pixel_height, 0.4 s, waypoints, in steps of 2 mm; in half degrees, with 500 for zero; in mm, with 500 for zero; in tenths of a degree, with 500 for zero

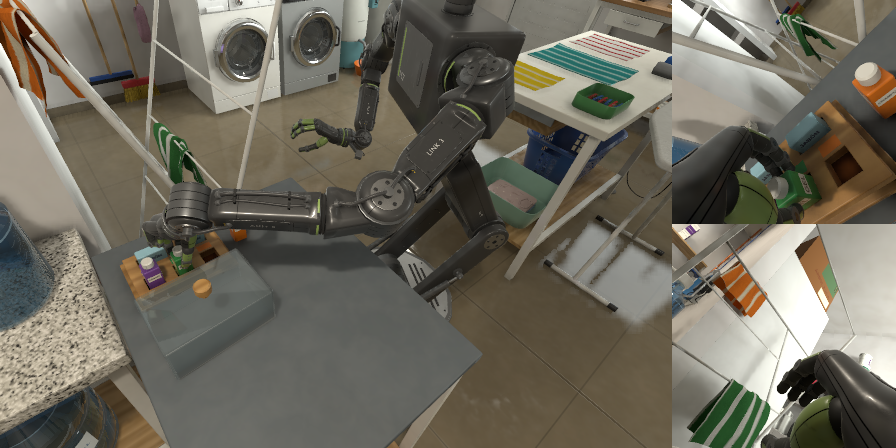R -85 676 1081, -89 42 -18, -41 -91 -8, 45, tips 15 17 125, 21 77 125, 4 77 125, -12 77 122, -28 79 110. L -278 580 488, -14 98 -11, 64 0 -77, 29, tips 15 -24 124, 24 -68 125, 6 -69 126, -10 -43 56, -22 -42 51. Base. Camera 1495, 4 70 72, 100 -6 0

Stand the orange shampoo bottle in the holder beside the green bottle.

R298141409500500500499t500500500i500500500m500501500r500500500l500500500 L179254457500500500513t500506500i500493500m500492500r500503507l501502506 B500500500
